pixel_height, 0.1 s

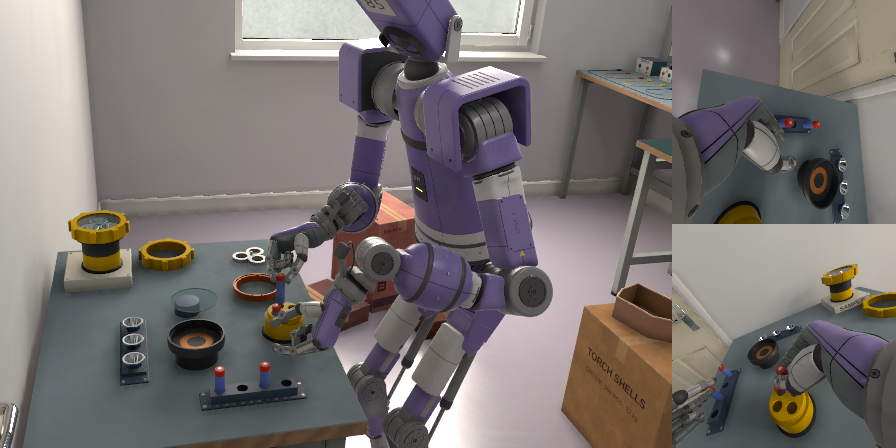R -71 679 1276, -12 56 -82, -99 0 15, 4, tips 16 33 124, 16 60 125, 7 45 62, -10 43 56. L -63 698 1094, -91 38 19, -14 -67 73, 16, tips 15 -25 124, 15 -68 125, 6 -44 74, -10 -40 66. Base. Camera 794, 2 40 92, 100 -6 0

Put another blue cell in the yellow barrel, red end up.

R280276116500500500496t501510497i502489496m500500500r500499500 L279338094482499494500t500500500i500500500m500500500r500500500
